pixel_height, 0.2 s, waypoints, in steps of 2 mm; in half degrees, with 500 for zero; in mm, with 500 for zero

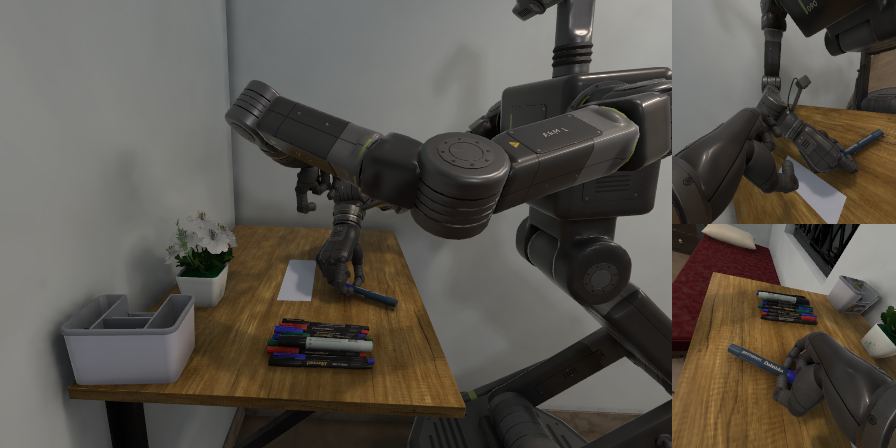R 44 332 672, 24 96 -16, -53 -1 -85, 3, tips 18 33 107, 18 58 108, 6 45 62, -10 43 56, -22 42 50. L -22 160 686, 11 97 23, -58 25 -78, 24, tips 16 -20 106, 17 -74 108, 6 -44 75, -10 -40 66, -22 -39 59. Camera 1087, 1 27 96, 100 -3 0

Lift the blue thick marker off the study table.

R352295375500500500497t499509495i502489493m500500500r500500500l501499501 L321206463500500500501t500500500i500500499m500500500r500500500l501500501
